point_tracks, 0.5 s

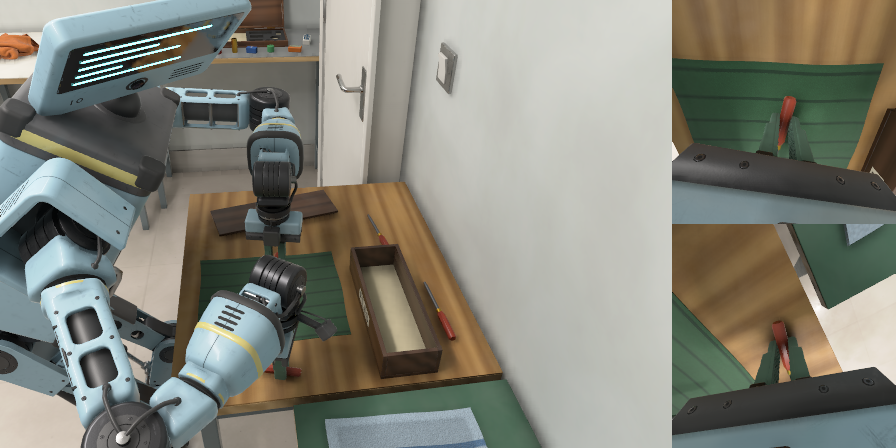R -97 259 956, -3 81 58, -13 57 -81, 14. L -130 81 1148, -3 81 59, 100 6 -2, 14. Base. Camera 787, 3 -81 -59
0: (278.9, 319.9, 0.886)
1: (282.9, 359.7, 0.969)
2: (278.8, 374.5, 0.942)
10: (272.9, 215.3, 1.077)
11: (282.6, 261.1, 1.147)
12: (267.1, 260.2, 1.148)
base: (0.000, 0.000, 0.000)

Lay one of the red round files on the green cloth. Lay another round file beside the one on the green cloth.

0: (278.9, 319.8, 0.886)
1: (282.1, 362.5, 0.964)
2: (279.7, 371.3, 0.948)
10: (269.8, 230.3, 1.081)
11: (282.8, 273.8, 1.155)
12: (260.3, 275.5, 1.148)
